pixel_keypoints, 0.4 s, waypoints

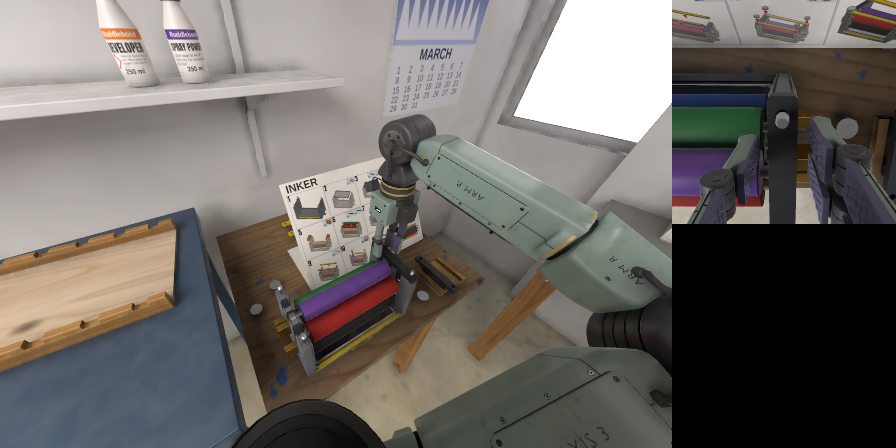R 116 52 522, 0 77 63, 86 -33 40, 34. Base. Head -15 39. Camera 1355, 0 -77 -64

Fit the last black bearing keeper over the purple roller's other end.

R563441446
